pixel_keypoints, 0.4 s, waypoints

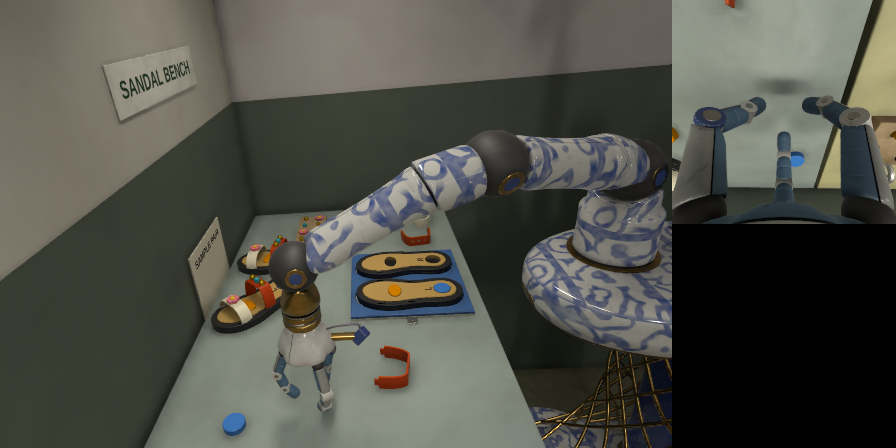R -38 286 751, 9 89 45, -53 43 -74, 49, tips 0 -32 147, 28 16 147, -28 16 147. Base. Camera 638, -9 -89 -44

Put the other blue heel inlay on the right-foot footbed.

R465676496484737494463775498t500500500i500500500m500500500 B500500500
